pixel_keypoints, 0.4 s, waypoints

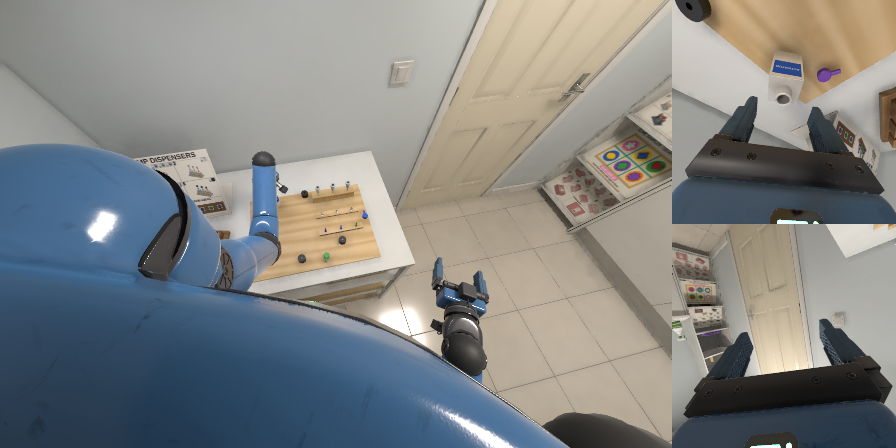R 331 125 608, 35 -60 72, -93 -32 18, 94. L -299 -152 968, -24 25 94, -70 62 -35, 71. Base. Camera 908, 0 -48 -88

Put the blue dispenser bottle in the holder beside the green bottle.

R622625500 L430428501423454502440437501
